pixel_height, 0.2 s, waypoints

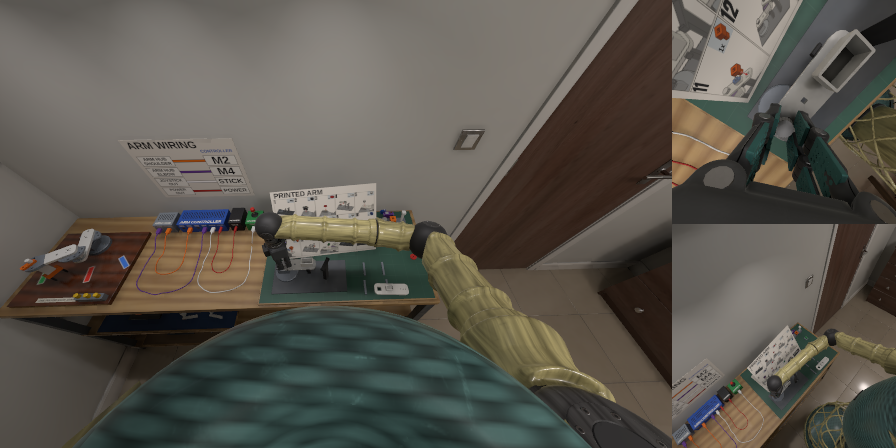R -204 779 413, 0 100 -1, 38 -1 -92, 20. Head 4 52. Camera 884, 0 79 61, 100 0 0

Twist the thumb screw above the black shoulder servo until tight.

R283261104500502500515 E501500
